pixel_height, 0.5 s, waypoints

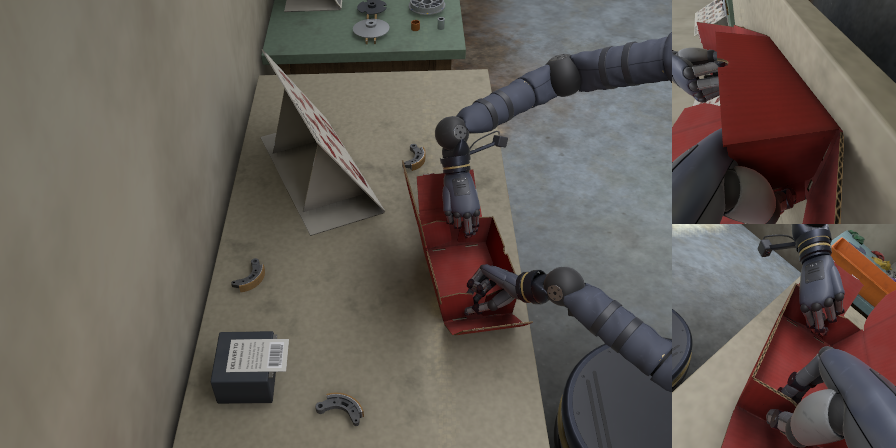R 220 1199 1220, 9 100 1, 5 0 -100, 0, tips 18 38 125, 21 50 125, 6 51 123, -10 43 56, -22 42 51. L 193 1217 1011, -76 63 -15, 17 -3 -98, 0, tips 12 -38 123, 23 -51 124, 7 -50 124, -10 -43 56, -22 -42 51. Base. Camera 1251, -5 69 72, 100 7 0

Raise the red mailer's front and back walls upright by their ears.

R470229048500497501500t503520492i499486494m500495497r500500500l500500500 L466306042506504497500t505481492i499506497m499508496r500501500l500500500 B500500500
